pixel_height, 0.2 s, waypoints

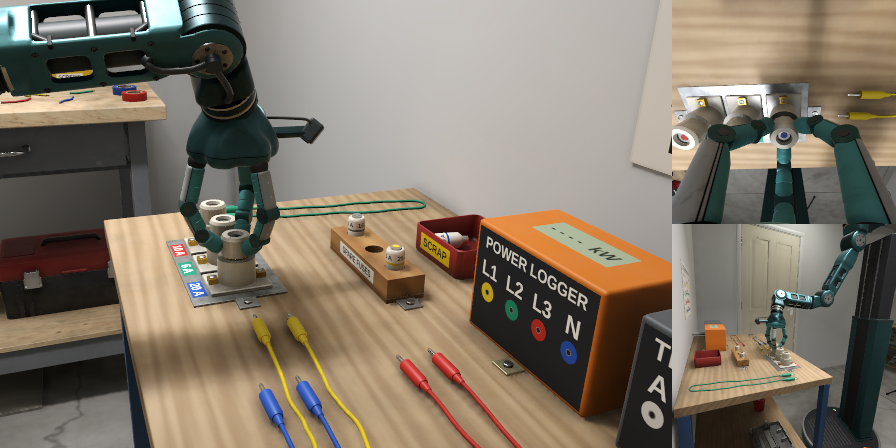R -107 286 696, -1 100 0, -17 0 -99, 27, tips 0 -22 152, 19 11 152, -19 11 152. Base. Camera 347, 1 36 93, 100 -3 0

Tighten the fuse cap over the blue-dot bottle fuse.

R234237062500553499485t500515493i485490492m516489491 B500500500
